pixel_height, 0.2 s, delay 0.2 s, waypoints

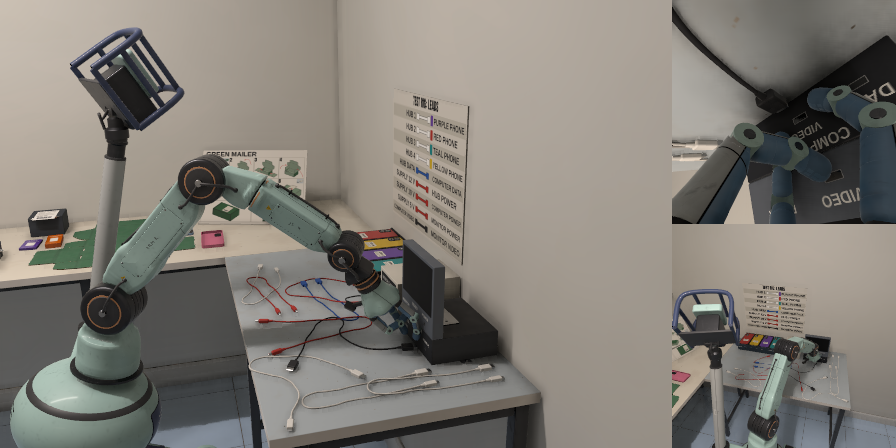R 145 680 1286, 53 85 1, 74 -46 49, 43, tips 0 28 103, 27 15 146, -26 12 147. Base. Camera 710, -1 30 95, 100 2 0

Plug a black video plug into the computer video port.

R404329045499499500483t500456527i495498486m503502480 B500500500
